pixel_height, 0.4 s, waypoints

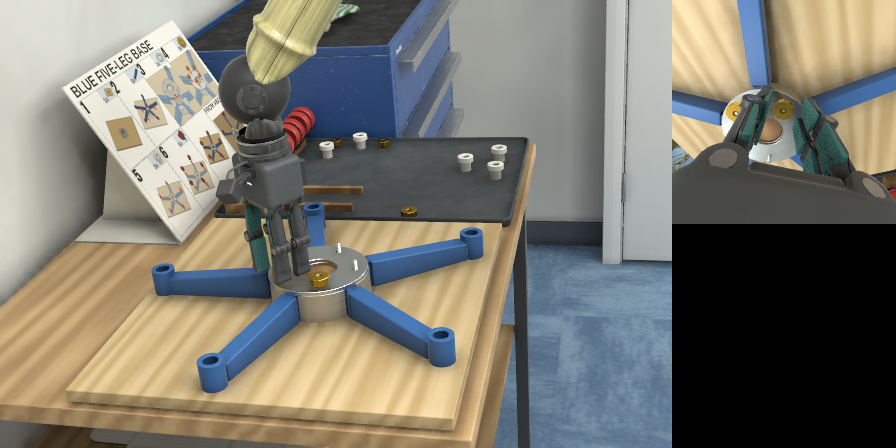R -130 565 1137, 1 100 0, -60 1 80, 38. Base. Camera 657, -4 42 91, 99 10 0

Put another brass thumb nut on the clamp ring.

R288227124500500500500 B500500500
